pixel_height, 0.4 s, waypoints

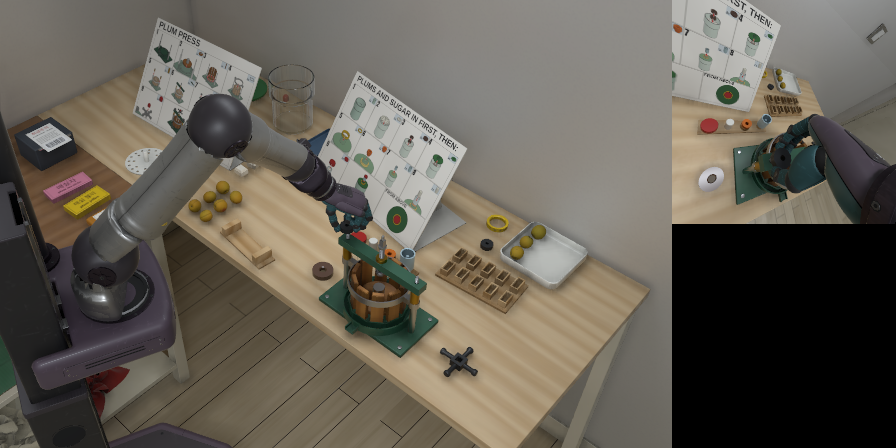R 37 1178 1254, -1 100 2, 99 1 16, 24, tips 15 25 124, 24 63 126, 7 65 125, -10 43 56, -22 42 51. Base. Camera 1391, 1 68 73, 100 -1 0

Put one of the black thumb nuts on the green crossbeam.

R347229197502500502485t503523493i498487496m500490496r500500500l501499501 B500500500
